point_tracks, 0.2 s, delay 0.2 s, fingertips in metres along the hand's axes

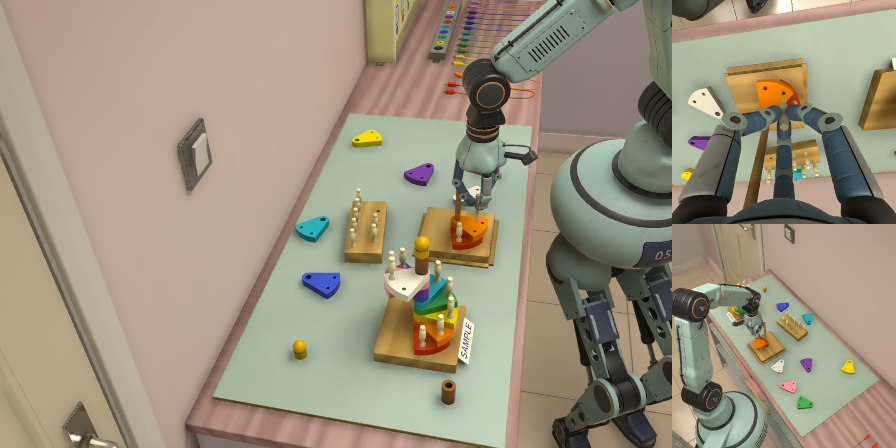R 280 -47 1381, 7 79 62, -78 42 -45, 6, tips 0 -11 146, 9 5 146, -9 5 146. Base. Camera 978, -7 -78 -62
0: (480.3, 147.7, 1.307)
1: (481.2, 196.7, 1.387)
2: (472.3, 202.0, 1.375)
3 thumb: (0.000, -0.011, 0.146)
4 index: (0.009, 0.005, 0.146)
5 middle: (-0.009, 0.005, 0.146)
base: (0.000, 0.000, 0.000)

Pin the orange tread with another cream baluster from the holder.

0: (480.1, 150.1, 1.311)
1: (480.0, 199.5, 1.390)
2: (473.1, 203.6, 1.380)
3 thumb: (0.000, 0.003, 0.138)
4 index: (-0.008, -0.005, 0.135)
5 middle: (0.008, -0.005, 0.134)
